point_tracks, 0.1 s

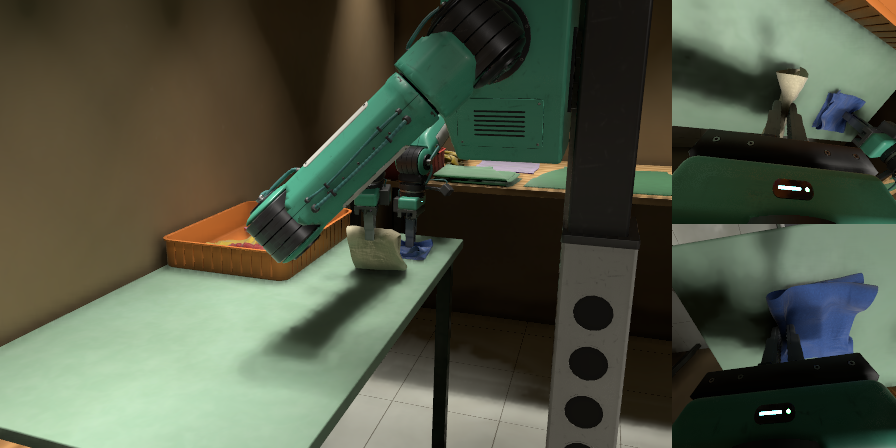R 190 46 1673, -2 98 21, -33 19 -93, 9. L 75 19 1439, 5 88 48, 20 -48 85, 10. Base. Camera 489, -1 -97 -26
0: (411.4, 194.7, 1.648)
1: (410.8, 239.8, 1.687)
2: (408.2, 242.3, 1.659)
10: (368.0, 182.3, 1.381)
11: (370.3, 228.4, 1.452)
12: (368.3, 235.0, 1.426)
base: (0.000, 0.000, 0.000)

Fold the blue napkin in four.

0: (411.4, 194.7, 1.648)
1: (410.7, 239.9, 1.685)
2: (408.4, 242.2, 1.660)
10: (365.6, 173.1, 1.377)
11: (368.9, 219.5, 1.448)
12: (366.7, 225.6, 1.425)
